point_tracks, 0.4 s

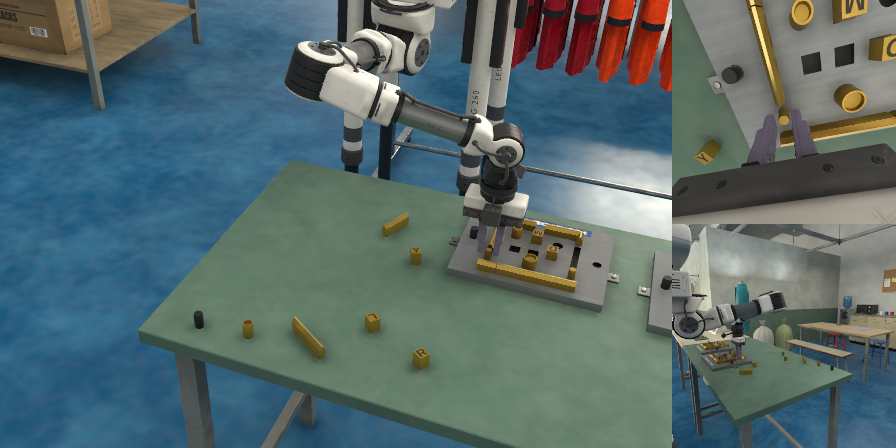R 297 44 1477, -1 82 57, 93 22 -30, 20. Base. Camera 927, 1 -82 -57
0: (496.3, 193.6, 1.408)
1: (478.1, 243.4, 1.483)
2: (498.3, 248.1, 1.471)
base: (0.000, 0.000, 0.000)

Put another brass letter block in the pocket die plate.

0: (462.6, 176.0, 1.391)
1: (440.3, 227.6, 1.464)
2: (471.6, 231.2, 1.456)
